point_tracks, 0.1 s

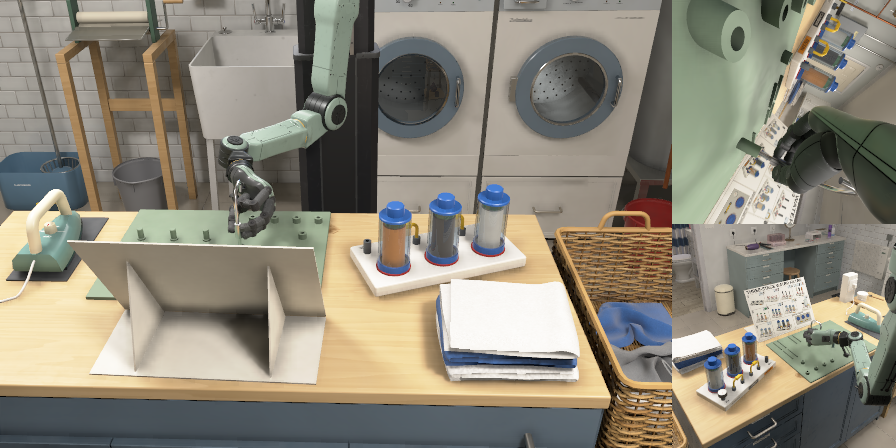R -214 9 1515, -33 66 -67, 94 16 -30, 11, tips 20 41 148, 31 70 150, 8 70 150, -13 48 74. Camera 1725, -2 -86 -51
0: (260.7, 192.9, 1.596)
1: (233.1, 225.8, 1.520)
2: (245.5, 228.0, 1.510)
3: (0.020, 0.041, 0.148)
4: (0.031, 0.070, 0.150)
5: (0.008, 0.070, 0.150)
6: (-0.013, 0.048, 0.074)

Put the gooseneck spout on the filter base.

0: (260.0, 185.8, 1.586)
1: (234.5, 218.9, 1.508)
2: (242.5, 220.3, 1.502)
3: (0.021, 0.054, 0.145)
4: (0.029, 0.064, 0.148)
5: (0.007, 0.064, 0.147)
6: (-0.013, 0.049, 0.071)
